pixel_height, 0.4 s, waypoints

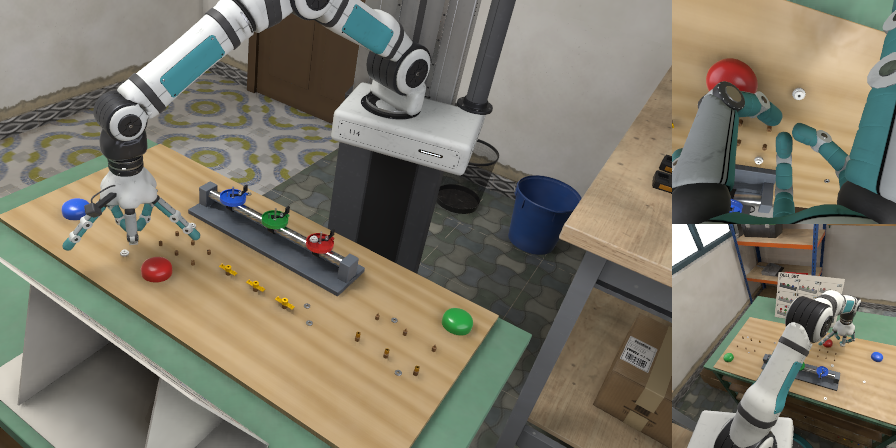R -303 746 932, 1 100 0, -27 0 96, 18, tips 0 -17 133, 113 -36 129, 10 13 132, -10 14 133, -113 -37 129. Base. Camera 812, 7 58 81, 99 -12 0

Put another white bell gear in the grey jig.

R127237055500500501501t500500500i501500499m500500500r499500500l500500500 B500500500
